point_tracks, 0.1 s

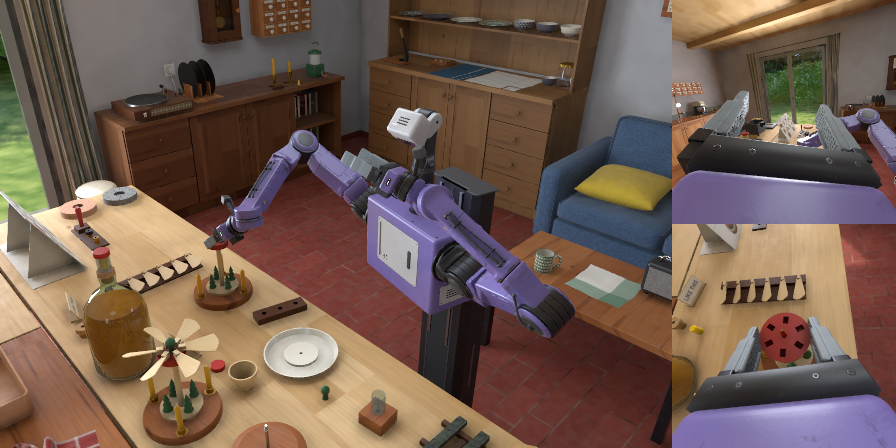R -385 50 1836, -60 35 72, 61 -37 70, 66. L 47 -156 1327, -82 -51 26, 40 -18 90, 94. Base. Camera 1852, -1 -88 -47
0: (233.8, 225.6, 1.750)
1: (206.0, 243.7, 1.806)
2: (226.1, 233.2, 1.866)
10: (398.7, 181.5, 1.296)
11: (363.9, 154.5, 1.378)
12: (346.0, 157.9, 1.276)
base: (0.000, 0.000, 0.000)

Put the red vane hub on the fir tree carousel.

0: (234.0, 225.6, 1.750)
1: (203.3, 245.3, 1.798)
2: (229.0, 231.9, 1.875)
10: (399.0, 181.6, 1.295)
11: (364.2, 154.6, 1.378)
12: (346.3, 158.0, 1.275)
